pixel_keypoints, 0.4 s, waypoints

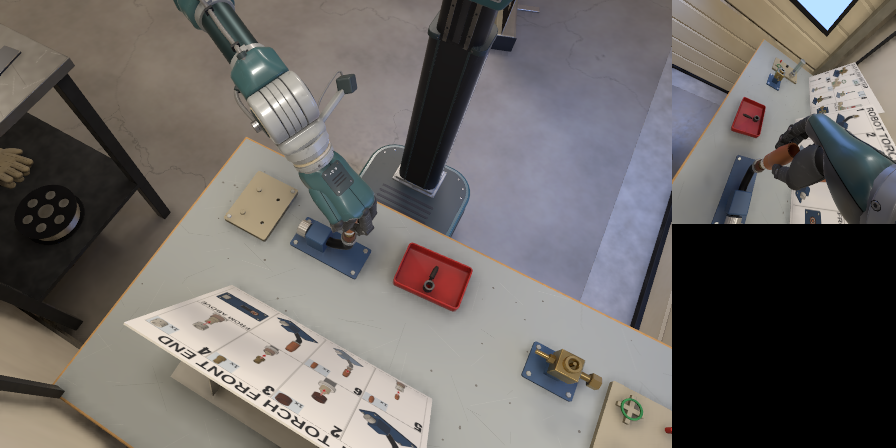R 22 -14 745, 1 41 91, 74 61 -29, 18, tips 14 29 124, 24 63 126, 5 61 125, -10 43 56, -22 42 51. Camera 863, -1 -42 -91

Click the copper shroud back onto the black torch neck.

R513448544507492535518506541t503525492i498485495m500490495r500500500l500500500
